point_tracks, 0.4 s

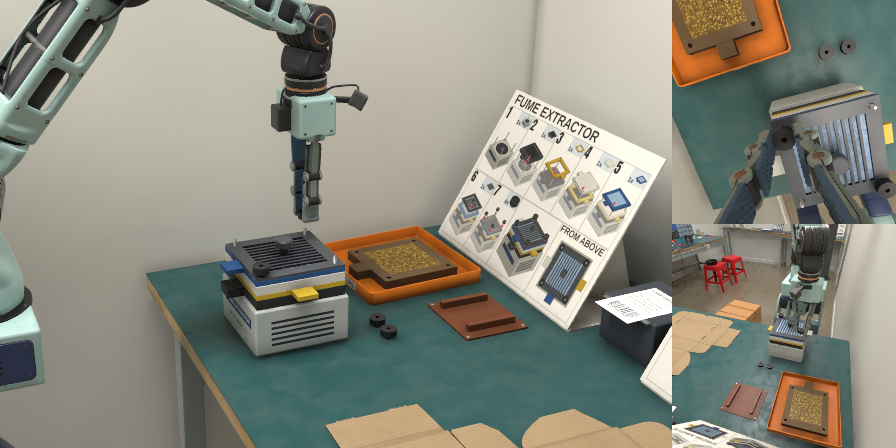R -47 -29 1709, -1 93 38, 41 35 -84, 23. Base. Camera 806, 1 -92 -38
0: (304.9, 130.0, 1.664)
1: (299.5, 199.5, 1.727)
2: (310.4, 208.7, 1.690)
base: (0.000, 0.000, 0.000)

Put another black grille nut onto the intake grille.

0: (304.1, 135.9, 1.669)
1: (299.1, 205.4, 1.730)
2: (308.4, 213.2, 1.701)
